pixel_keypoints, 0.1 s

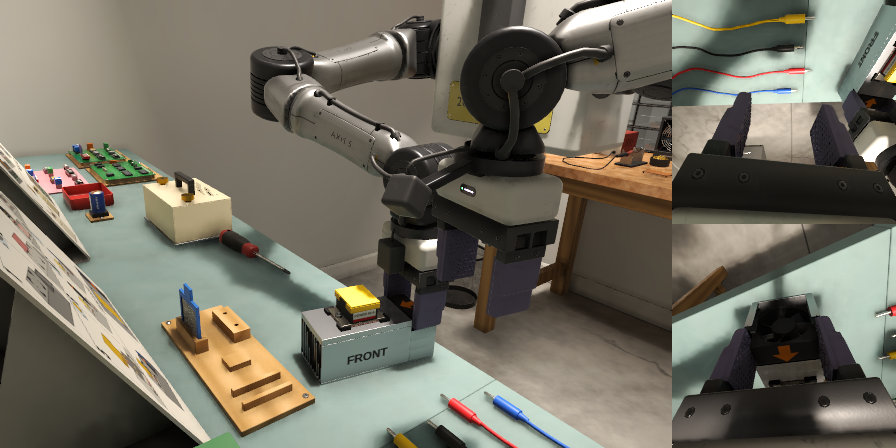R 99 105 626, -3 94 33, 42 31 -85, 59. L 129 51 426, -2 94 34, -41 -32 86, 60. Camera 368, 3 -94 -34

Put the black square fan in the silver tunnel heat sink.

R582490501556597508594644493 L662384499616558500675614500
